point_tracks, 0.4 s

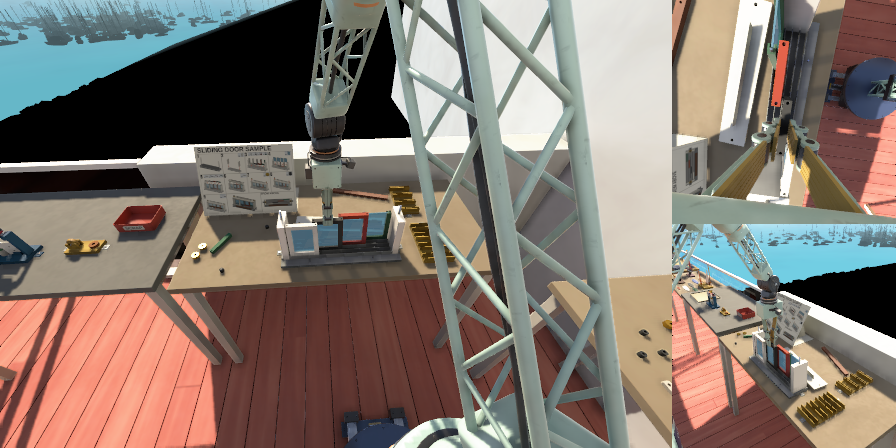R -29 -22 886, 0 72 69, 8 69 -72, 15. Base. Camera 783, 0 -72 -69
0: (325.7, 188.2, 0.803)
1: (326.3, 213.2, 0.898)
2: (326.8, 219.9, 0.873)
base: (0.000, 0.000, 0.000)

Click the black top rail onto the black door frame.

0: (325.8, 191.9, 0.812)
1: (326.5, 217.7, 0.902)
2: (326.8, 221.6, 0.888)
